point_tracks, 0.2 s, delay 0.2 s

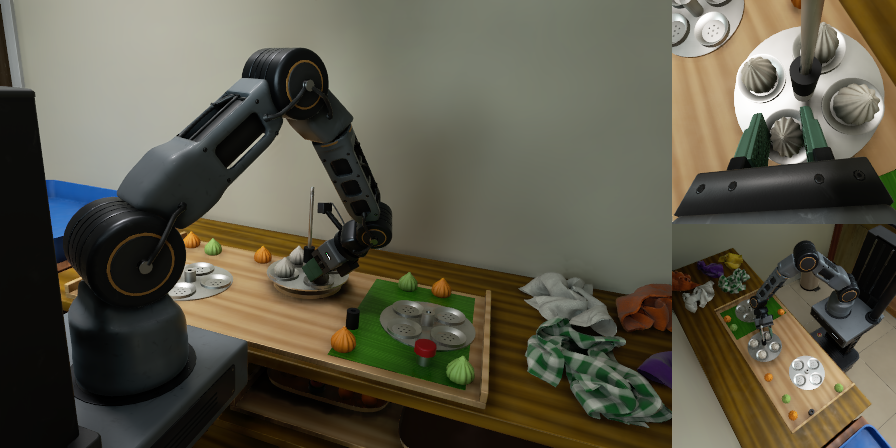R -41 99 983, -62 52 59, 58 -21 79, 37. Base. Camera 466, 7 -95 -30
0: (351.2, 241.0, 0.912)
1: (308.1, 271.7, 0.960)
2: (324.0, 264.3, 1.005)
base: (0.000, 0.000, 0.000)

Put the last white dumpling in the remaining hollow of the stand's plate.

0: (351.2, 240.9, 0.912)
1: (305.0, 273.1, 0.952)
2: (326.8, 262.9, 1.014)
